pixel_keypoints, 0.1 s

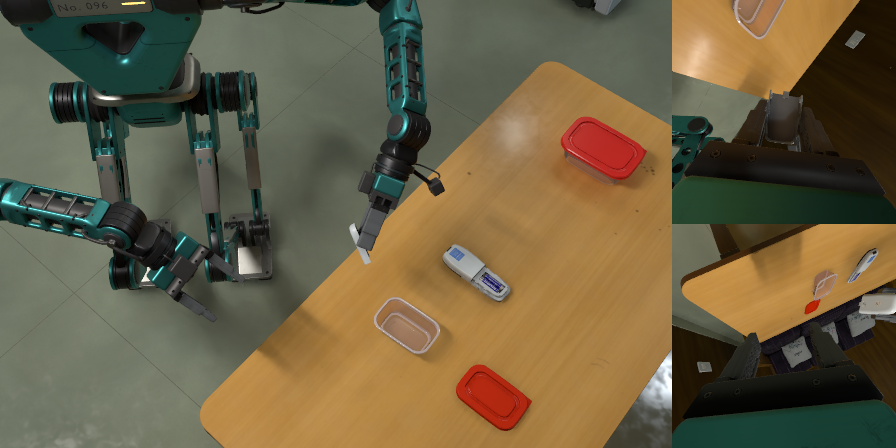R -195 122 1289, 71 58 41, 58 -80 13, 70. L 53 27 1348, -36 92 17, 1 18 -98, 47. Camera 1367, -1 -52 -85

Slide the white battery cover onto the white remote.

R347530509391623491416558512 L544430493517526490513518483
